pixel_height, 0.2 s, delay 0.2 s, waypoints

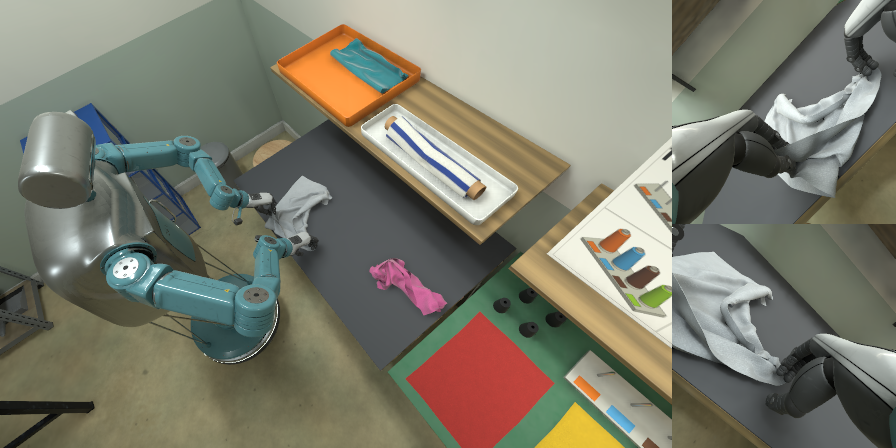R -254 1047 505, 4 100 3, 78 -5 62, 30, tips 15 25 124, 21 69 125, 4 70 125. L -394 1017 660, 5 100 3, -85 6 -52, 0, tips 14 -43 124, 22 -54 126, 4 -48 126. Base. Camera 1073, -11 86 50, 99 13 0

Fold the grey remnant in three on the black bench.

R305246024499503502501t500499500i500500500m500500500 L269209074500500501501t506464480i497526487m501513492 B499500500
